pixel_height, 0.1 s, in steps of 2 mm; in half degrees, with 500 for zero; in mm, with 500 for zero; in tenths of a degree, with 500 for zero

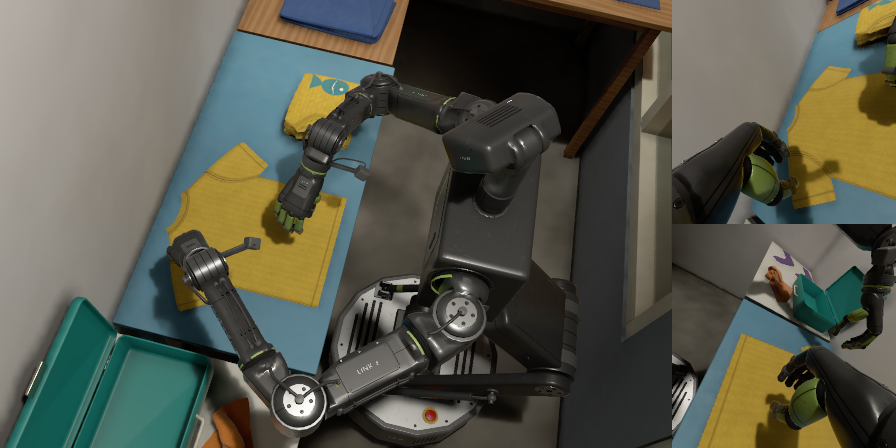R 20 1347 705, 1 100 0, -53 1 -85, 29, tips 15 25 124, 21 69 125, 4 69 125, -12 69 122, -28 72 109. L -197 1316 581, -1 100 1, 51 1 -86, 29, tips 15 -25 124, 21 -69 125, 4 -69 125, -12 -70 122, -28 -71 109. Base. Camera 2234, 6 89 46, 100 -7 0

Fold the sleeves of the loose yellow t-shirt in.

R303235438500491500499t500500500i500500499m500500500r500500500l500500500 L196267452500506500501t500500500i500501500m500500500r500500500l500500500 B500500500
